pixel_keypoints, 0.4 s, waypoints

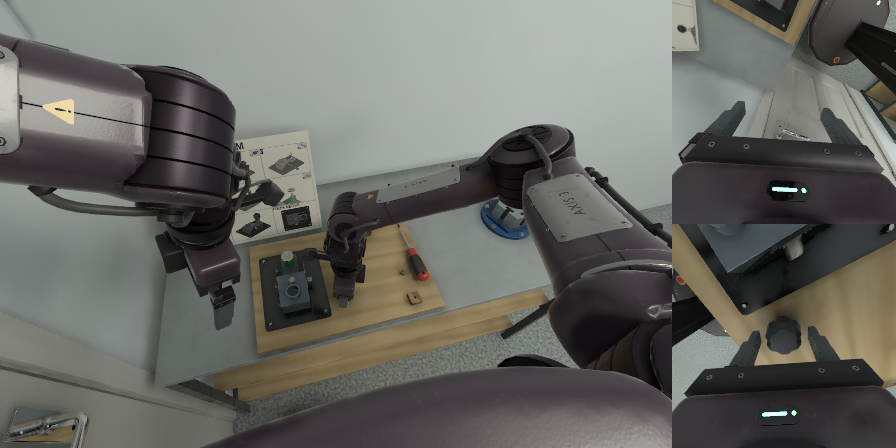R 23 170 748, 0 61 79, 12 -79 61, 68. L -183 86 410, -27 67 70, 56 70 -45, 110. Base. Head -17 52. Camera 750, 0 -61 -79

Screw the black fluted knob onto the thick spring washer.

R510563499507610517508584484 L366506498388647498356538499 B500499500 E502500
